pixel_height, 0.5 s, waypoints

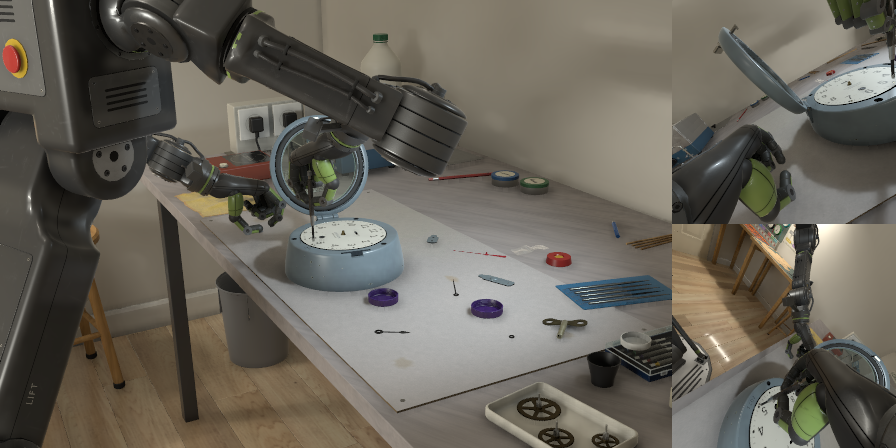R -58 425 1314, -6 100 8, -72 -10 68, 0, tips 17 35 107, 19 53 108, 7 45 63, -10 43 56, -22 41 51. L -151 529 1493, 36 93 -8, -88 31 -37, 3, tips 17 -34 107, 18 -60 107, 6 -43 74, -10 -40 66, -21 -39 59. Base. Camera 554, -1 33 94, 100 4 0

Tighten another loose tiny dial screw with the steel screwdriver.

R308205130500382502500t502513493i503487491r500500500l501500501 L267230025500500500501t500500500i500500500m500500499r500500500l500500500 B500500500
